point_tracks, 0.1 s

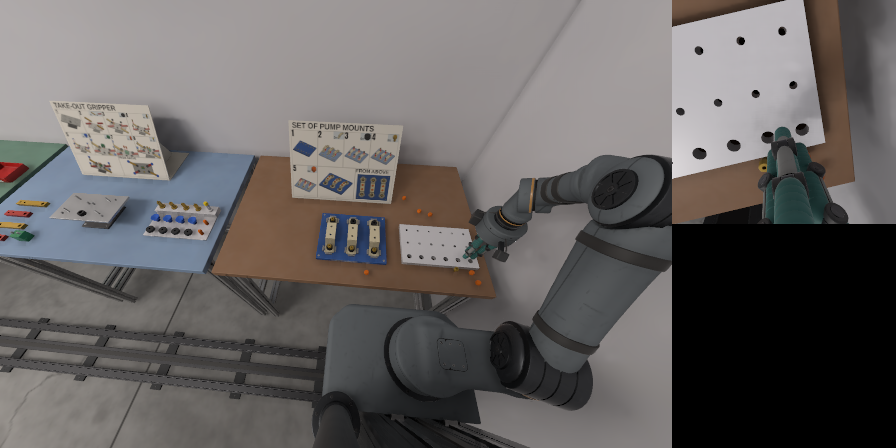R 446 100 748, 0 55 83, 91 -35 23, 12. Base. Head 5 56. Camera 1586, 0 -56 -83
0: (489.2, 234.6, 0.647)
1: (464.9, 254.7, 0.744)
2: (472.3, 251.0, 0.751)
base: (0.000, 0.000, 0.000)
head: (0.086, 0.977)

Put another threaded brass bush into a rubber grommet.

0: (471.7, 227.3, 0.653)
1: (451.3, 247.7, 0.751)
2: (456.1, 245.4, 0.755)
